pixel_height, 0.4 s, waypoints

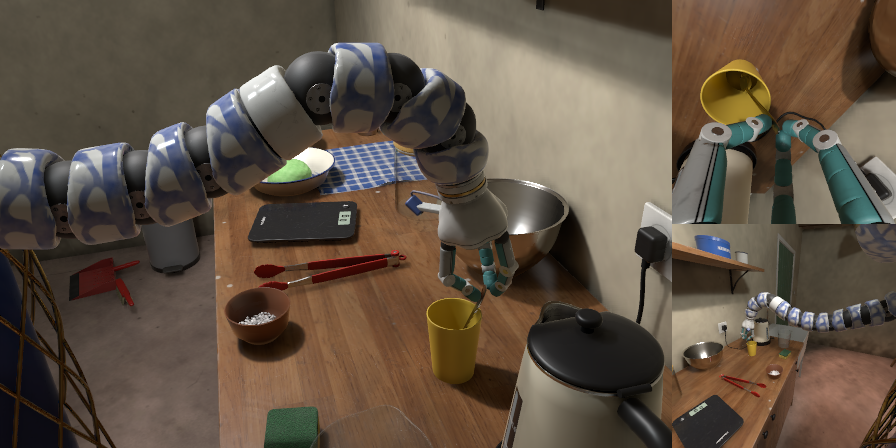R 173 458 680, 27 96 7, 93 -28 25, 10, tips 0 -24 147, 7 3 148, -7 3 148. Camera 594, -3 46 89, 100 8 0

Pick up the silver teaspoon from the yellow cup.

R478292124500500500490t500508500i497499499m503499499
